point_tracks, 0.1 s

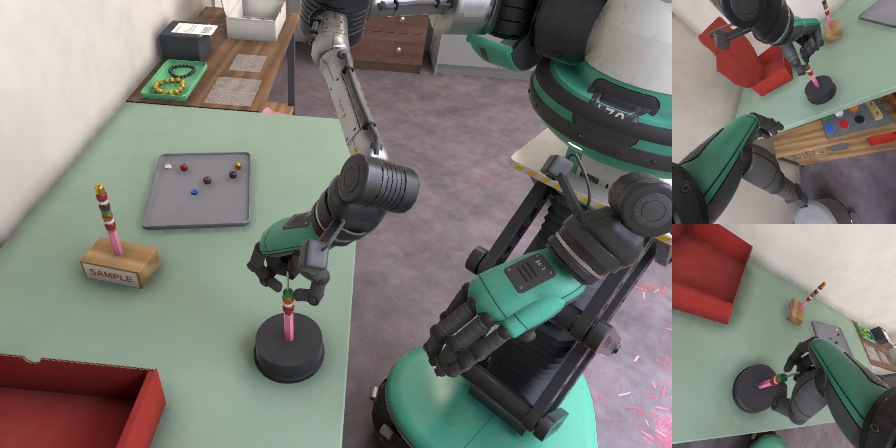R -60 91 669, -1 79 62, -89 -29 35, 8, tips 18 30 106, 18 63 107, 6 44 68, -10 41 60, -22 40 54. L 165 131 591, -6 77 64, 97 -10 21, 96, tips 15 12 123, 21 -106 124, 4 -106 125, -13 -107 122, -28 -104 102. Camera 617, 5 -77 -64
0: (284.2, 220.2, 0.595)
1: (298.0, 298.3, 0.664)
2: (279.0, 290.7, 0.674)
3: (0.018, 0.030, 0.106)
4: (0.018, 0.063, 0.107)
5: (0.006, 0.044, 0.068)
6: (-0.010, 0.041, 0.060)
7: (-0.022, 0.040, 0.054)
10: (509.5, 262.8, 0.515)
11: (526.7, 331.4, 0.604)
12: (433.0, 346.9, 0.579)
13: (0.015, 0.012, 0.123)
14: (0.021, -0.106, 0.124)
15: (0.004, -0.106, 0.125)
16: (-0.013, -0.107, 0.122)
17: (-0.028, -0.104, 0.102)

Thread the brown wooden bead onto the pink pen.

0: (284.2, 220.2, 0.595)
1: (298.3, 298.4, 0.664)
2: (278.8, 290.6, 0.674)
3: (0.018, 0.030, 0.107)
4: (0.017, 0.064, 0.107)
5: (0.006, 0.044, 0.073)
6: (-0.010, 0.041, 0.061)
7: (-0.021, 0.039, 0.057)
10: (509.4, 262.7, 0.515)
11: (526.6, 331.3, 0.604)
12: (433.0, 346.8, 0.579)
